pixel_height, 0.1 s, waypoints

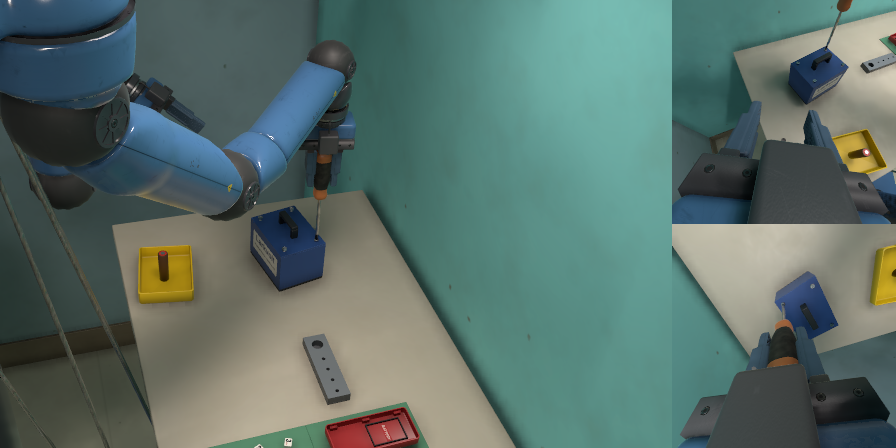R 46 837 1162, 0 100 0, -99 0 -14, 30. L -204 865 1308, 82 56 -10, -19 10 -98, 55. Base. Camera 1076, 5 63 78, 100 -9 0

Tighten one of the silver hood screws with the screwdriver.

R320176238500547500470 L190134211500499501500 B500500500
